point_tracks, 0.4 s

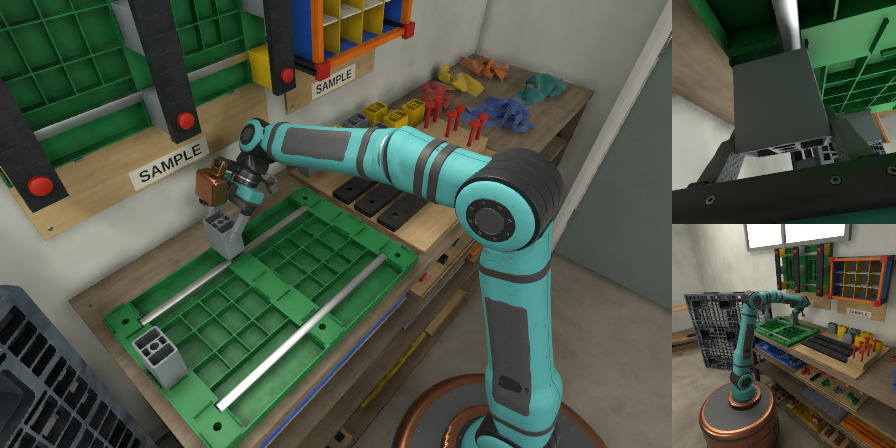R -266 11 961, -46 88 15, 74 47 -47, 76. Camera 788, 1 -72 -70
0: (242.1, 181.5, 0.944)
1: (207.5, 218.2, 0.984)
2: (233.0, 237.9, 0.939)

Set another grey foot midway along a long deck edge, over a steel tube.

0: (242.8, 182.7, 0.948)
1: (209.1, 219.7, 0.987)
2: (232.4, 238.1, 0.944)
